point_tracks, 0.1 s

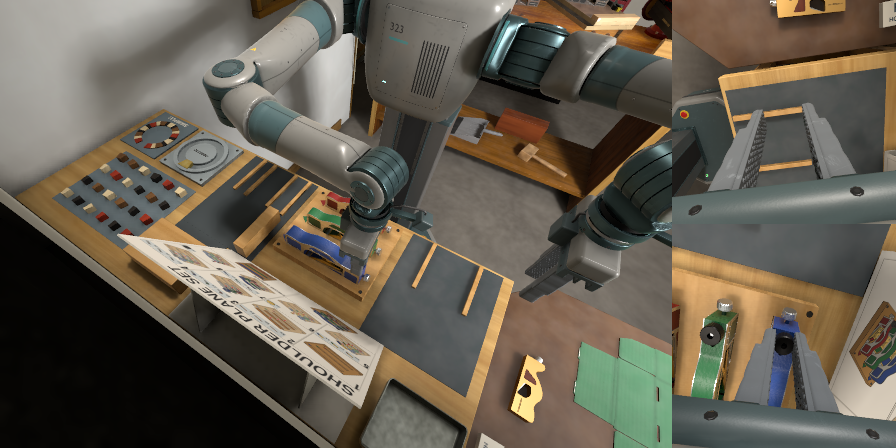R 49 85 636, -3 58 81, -44 72 -53, 19. L 347 104 530, -4 58 81, -53 68 -51, 40. Base. Camera 649, 3 -58 -81
0: (364.8, 231.7, 0.538)
1: (361.9, 256.1, 0.646)
2: (354.6, 270.7, 0.626)
10: (578.9, 247.2, 0.432)
11: (528.1, 295.7, 0.515)
12: (534.7, 269.3, 0.545)
base: (0.000, 0.000, 0.000)

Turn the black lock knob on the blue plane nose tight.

0: (364.9, 231.7, 0.538)
1: (363.3, 253.4, 0.650)
2: (353.3, 273.6, 0.622)
10: (578.8, 247.1, 0.432)
11: (528.1, 295.8, 0.515)
12: (534.7, 269.3, 0.545)
